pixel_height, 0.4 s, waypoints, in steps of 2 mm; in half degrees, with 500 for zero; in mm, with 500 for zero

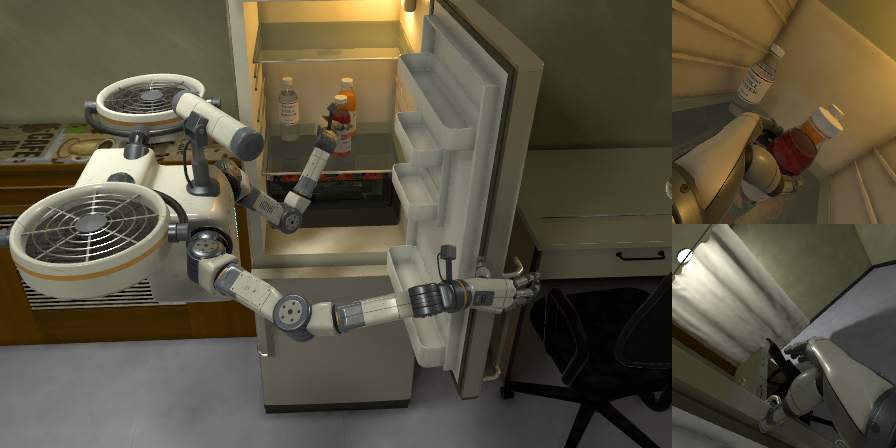R 356 819 1014, 48 17 86, 87 0 -49, 96, tips 15 -12 123, 21 106 124, 4 106 125, -13 107 122, -28 104 102. L 13 914 1907, 62 27 74, 77 -1 -64, 59, tips 16 -10 125, 21 -83 126, 4 -85 125, -13 -84 122, -27 -82 109. Camera 2011, 0 57 82, 100 0 0

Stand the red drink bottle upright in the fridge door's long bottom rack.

R507269596t500500500i500500500r500500500 L338120553500500500479t501466493i500520497m500513498r501507499l500504500
